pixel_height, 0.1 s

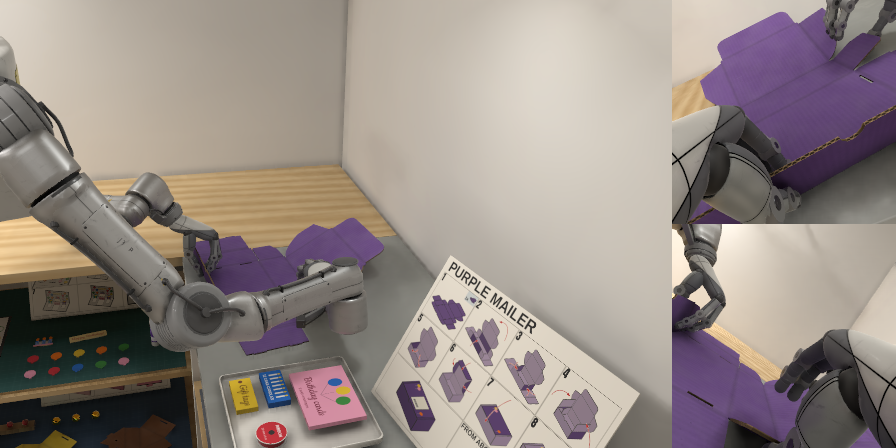R -40 772 1277, -22 74 63, -23 -67 71, 51, tips 13 17 134, 25 83 136, 7 84 135, -11 84 131. L -295 793 1399, 8 98 -20, -93 1 -36, 0, tips 17 -42 133, 24 -55 134, 5 -56 133, -11 -56 130. Base. Camera 817, 1 43 91, 100 -3 0

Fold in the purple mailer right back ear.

R306290048500500500498t500502501i500501499m500499500r500500500 L203274013504500503500t504466483i497517491m500507497r500502499 B500500500
